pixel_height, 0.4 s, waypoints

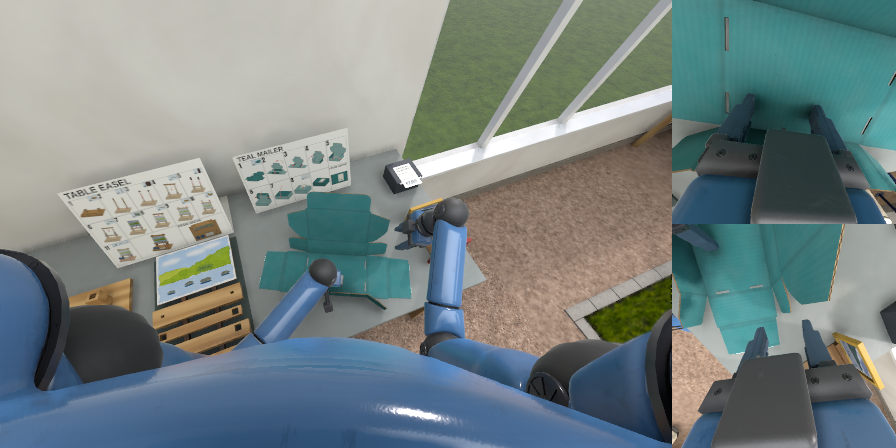R 206 728 374, -33 93 17, 6 -16 98, 50. L -32 869 278, 1 98 20, 100 0 -6, 80. Base. Camera 887, 0 86 51, 100 0 0

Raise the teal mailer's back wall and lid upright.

R399235153482536508460 L326281010501500500501 B500500500
